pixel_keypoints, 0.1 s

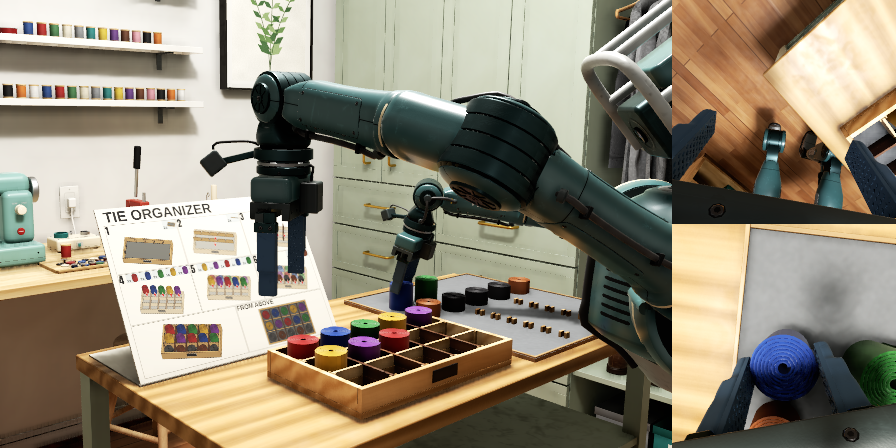R 142 132 1613, -25 93 28, 47 -14 87, 51. L -64 60 895, -2 99 16, 21 -15 97, 110. Base. Camera 443, 2 -99 -16

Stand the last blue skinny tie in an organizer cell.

R579502498559583500570574496 B500500500
